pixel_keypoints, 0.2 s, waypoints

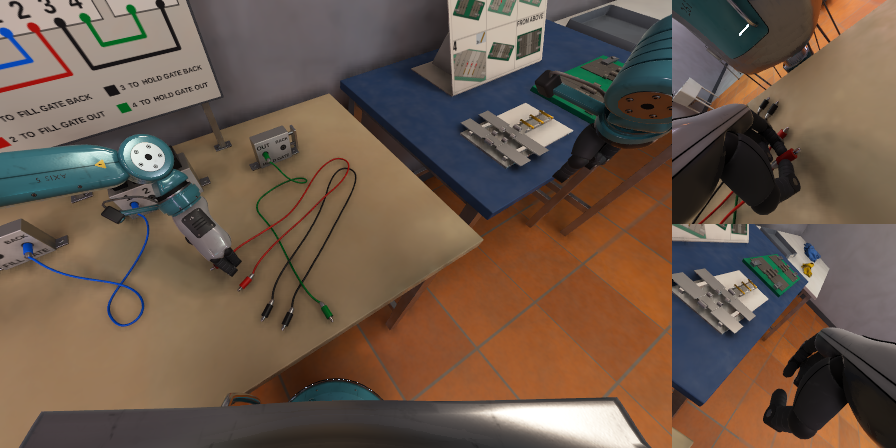R 374 -81 435, 0 56 83, 86 -43 29, 10, tips 17 29 106, 18 65 107, 6 44 74. L -214 77 526, 1 56 83, -77 -52 36, 0, tips 17 -36 105, 19 -56 107, 7 -44 70. Base. Head -1 56. Camera 496, 0 -56 -83

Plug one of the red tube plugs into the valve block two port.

R799321501724430499737417503t500499500i500500500m500500499 L354496480380544482385555478t502483490i503518489m500500497 B500500500 E501499
